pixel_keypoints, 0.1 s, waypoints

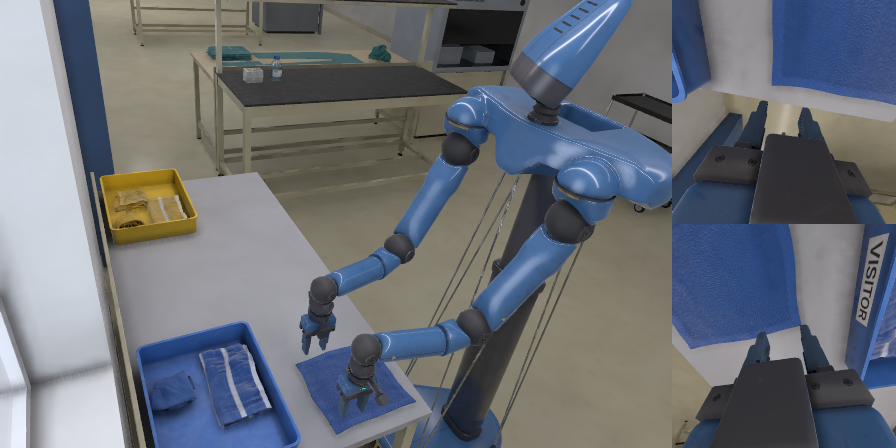R -66 370 1488, -14 84 52, -89 13 -45, 46. L 42 494 1320, -14 84 52, 89 -13 44, 46. Base. Camera 2045, 11 -84 -54

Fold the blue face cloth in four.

R480644528486682527467690529 L520733531524771530503782531 B500500500
